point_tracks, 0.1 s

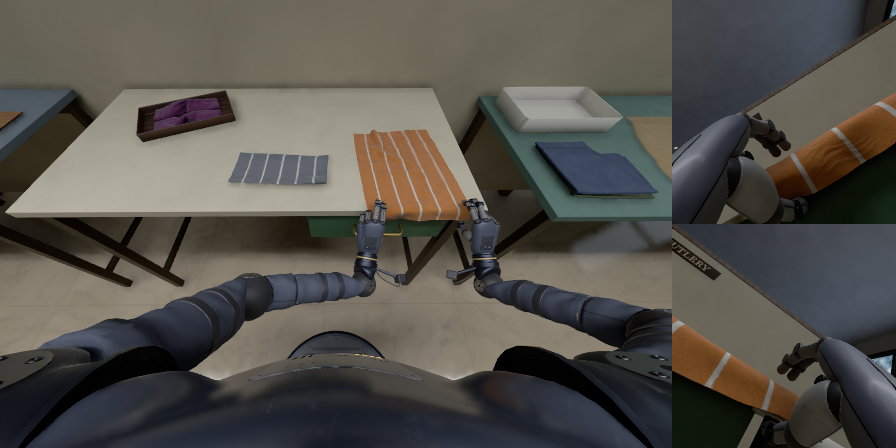R 400 -36 701, -6 -67 74, -1 -74 -67, 56, tips 15 12 125, 24 82 125, 6 83 125, -10 40 66, -22 39 59. L 132 -33 706, 18 -67 72, -4 73 69, 56, tips 14 -11 124, 23 -82 126, 6 -82 125, -10 -40 66, -21 -39 60. Base. Head 0 57. Camera 1403, 0 -54 -84
0: (484.0, 239.1, 0.612)
1: (458.5, 220.4, 0.726)
2: (467.5, 201.6, 0.675)
3: (0.015, 0.012, 0.125)
4: (0.024, 0.082, 0.125)
5: (0.006, 0.083, 0.125)
6: (-0.010, 0.040, 0.066)
7: (-0.022, 0.039, 0.059)
10: (374.8, 240.1, 0.619)
11: (374.8, 221.3, 0.732)
12: (379.0, 202.9, 0.679)
13: (0.014, -0.011, 0.124)
14: (0.023, -0.082, 0.126)
15: (0.006, -0.082, 0.125)
16: (-0.010, -0.040, 0.066)
17: (-0.021, -0.039, 0.060)
base: (0.000, 0.000, 0.000)
head: (0.000, 1.001)

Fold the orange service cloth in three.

0: (484.3, 238.8, 0.610)
1: (459.0, 219.3, 0.722)
2: (467.3, 202.0, 0.675)
3: (0.015, 0.016, 0.125)
4: (0.024, 0.079, 0.125)
5: (0.006, 0.079, 0.125)
6: (-0.011, 0.040, 0.066)
7: (-0.021, 0.039, 0.059)
10: (374.8, 239.5, 0.615)
11: (375.0, 220.0, 0.725)
12: (378.8, 203.0, 0.677)
13: (0.015, -0.016, 0.124)
14: (0.023, -0.079, 0.126)
15: (0.006, -0.079, 0.125)
